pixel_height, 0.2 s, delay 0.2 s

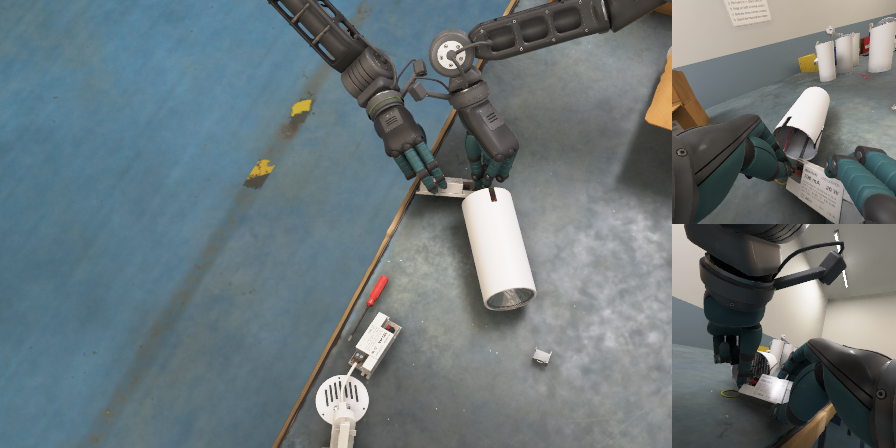R 65 1320 819, 48 63 -61, -1 -69 -72, 34, tips 14 22 124, 23 71 125, 6 71 125, -10 43 56. L 139 1322 808, -11 93 -35, -72 17 67, 0, tips 14 -44 125, 17 -53 126, 7 -44 68, -10 -41 60. Base. Camera 1352, -7 87 49, 100 8 0

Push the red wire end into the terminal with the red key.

R436179033500500500485t502529491i499485496m500487496r500499500 L474183031500500500500t502486495i502518493m500500496r500499497 B500500500
